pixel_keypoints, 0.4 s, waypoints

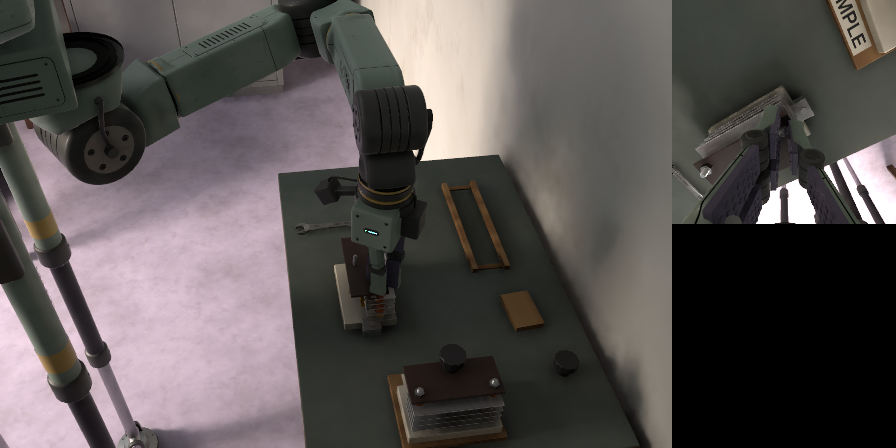R 58 70 890, 1 73 69, -40 63 -67, 6. Base. Camera 1528, -1 -73 -69

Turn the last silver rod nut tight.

R547477499548573496539587503 B500500500
